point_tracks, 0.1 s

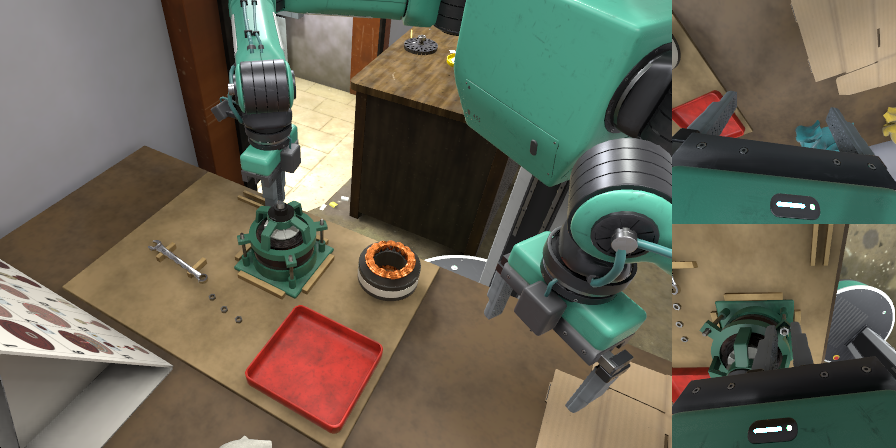R -104 -43 805, -2 72 70, 35 -65 68, 17. L 207 132 491, -2 72 70, 46 62 -63, 110. Base. Camera 1446, 2 -72 -69
0: (268.7, 138.7, 0.722)
1: (269.5, 204.4, 0.793)
2: (278.9, 191.2, 0.818)
10: (576.4, 275.6, 0.408)
11: (582.8, 402.8, 0.450)
12: (491.5, 303.7, 0.533)
base: (0.000, 0.000, 0.000)

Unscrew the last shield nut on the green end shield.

0: (268.6, 138.7, 0.721)
1: (265.4, 202.2, 0.796)
2: (283.0, 193.1, 0.814)
10: (576.4, 275.3, 0.408)
11: (582.8, 402.7, 0.450)
12: (491.5, 303.6, 0.532)
